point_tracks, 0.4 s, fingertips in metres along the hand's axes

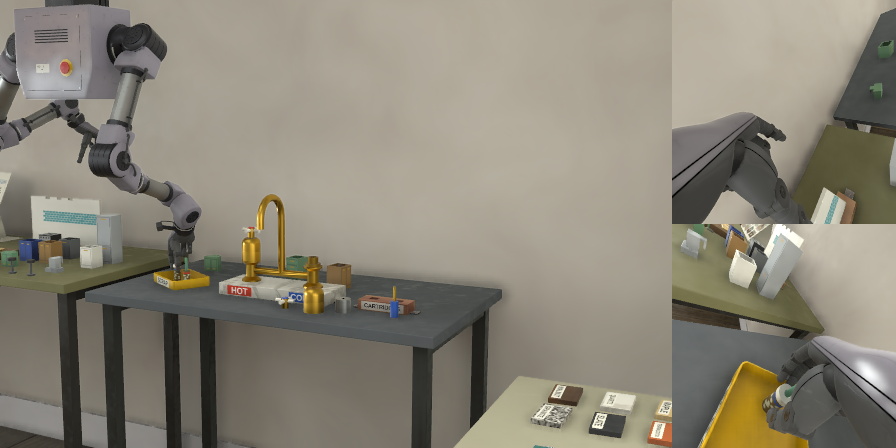R -501 134 2677, -1 98 17, -36 -17 92, 35, tips 15 22 124, 23 72 125, 5 72 126, -11 40 66, -27 37 59. L -846 -228 3011, 0 99 14, -85 8 -52, 71, tips 15 12 123, 26 -105 125, 5 -44 74, -11 -40 66, -27 -38 59. Base. Camera 561, 0 -99 -14
0: (174.4, 227.9, 2.656)
1: (177.0, 267.4, 2.651)
2: (173.6, 263.7, 2.702)
3 thumb: (0.015, 0.022, 0.124)
4 index: (0.023, 0.072, 0.125)
5 middle: (0.005, 0.072, 0.126)
6 ring: (-0.011, 0.040, 0.066)
7 little: (-0.027, 0.037, 0.059)
10: (94.0, 124.2, 2.994)
11: (82.4, 158.9, 2.988)
12: (108.2, 157.9, 3.035)
13 thumb: (0.015, 0.012, 0.123)
14 index: (0.026, -0.105, 0.125)
15 middle: (0.005, -0.044, 0.074)
16 ring: (-0.011, -0.040, 0.066)
17 little: (-0.027, -0.038, 0.059)
base: (0.000, 0.000, 0.000)

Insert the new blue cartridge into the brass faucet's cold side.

0: (173.5, 205.8, 2.646)
1: (176.1, 245.4, 2.641)
2: (173.0, 242.0, 2.693)
6 ring: (-0.011, 0.041, 0.066)
10: (94.0, 124.2, 2.994)
11: (82.4, 158.9, 2.987)
12: (108.2, 157.9, 3.035)
13 thumb: (0.015, 0.013, 0.123)
15 middle: (0.005, -0.043, 0.074)
